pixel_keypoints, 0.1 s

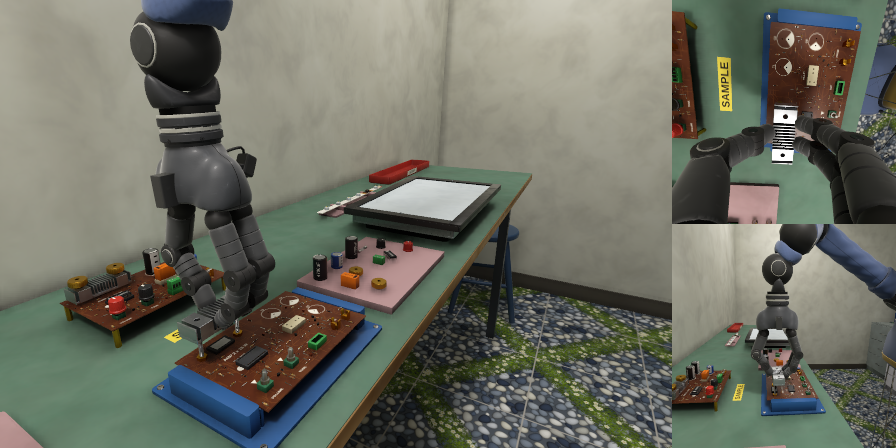R -133 85 447, 5 95 31, 86 12 -50, 23, tips 0 -23 176, 15 23 178, -15 23 178. Camera 311, -1 -95 -31

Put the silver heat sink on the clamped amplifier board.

R367461512374607502392615519t500528487i500478491m500478491
